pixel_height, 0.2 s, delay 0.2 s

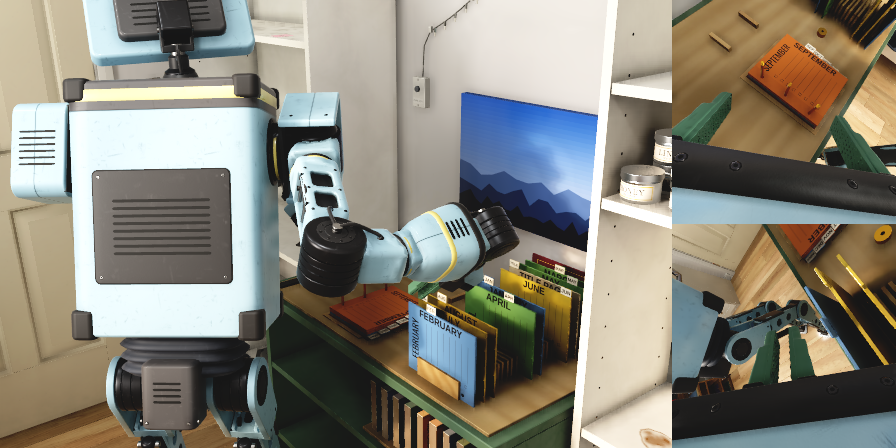R 133 602 1269, -56 70 45, 82 52 22, 12. L -34 640 1678, 63 70 -35, -48 -1 -88, 110. Base. Camera 817, -1 34 94, 100 4 0

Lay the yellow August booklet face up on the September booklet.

R462290216507478461500 L331234177 B500500500
